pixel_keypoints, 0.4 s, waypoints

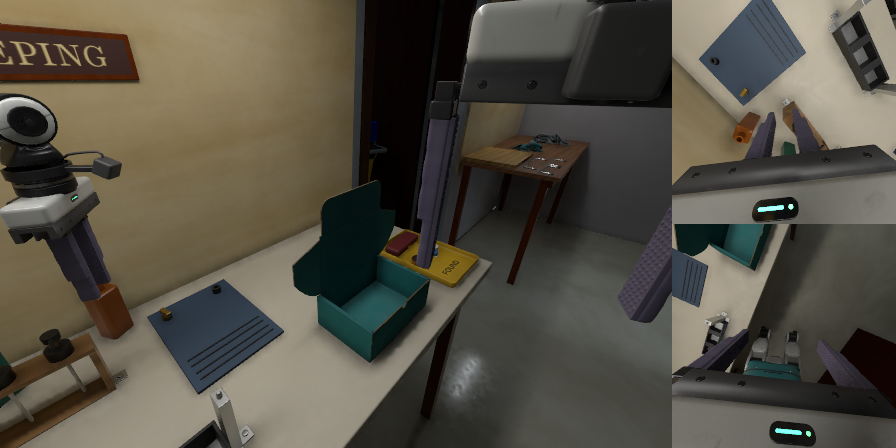R 141 36 218, 0 89 45, 90 20 -38, 128. L -400 101 473, 0 89 45, 29 43 -85, 32. Base. Camera 523, 0 -89 -45

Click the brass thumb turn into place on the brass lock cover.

R744313498 L245500563273603566272579547 B500500500
